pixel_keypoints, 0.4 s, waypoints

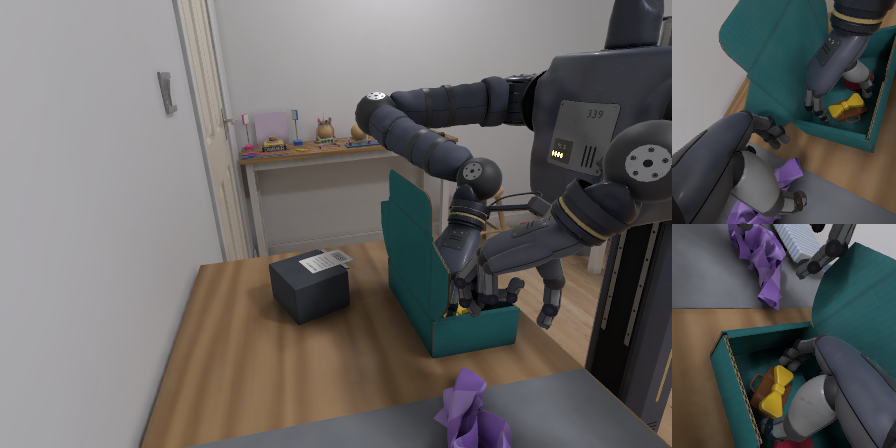R 202 141 650, 7 93 37, -64 33 -70, 70, tips 15 4 125, 24 89 126, 7 89 125, -10 41 62, -22 40 56. L 215 107 483, 7 93 37, 87 12 -48, 62, tips 15 -8 124, 24 -85 125, 6 -85 125, -10 -41 66, -22 -39 60. Base. Camera 413, -7 -93 -37

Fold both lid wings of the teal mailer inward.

R623501482630583487607622480t500499500i500501500m500501500r500500504l500500502 L680492501709639497635614503t500499500i500500500m500500500r500500500l500500500 B500500500
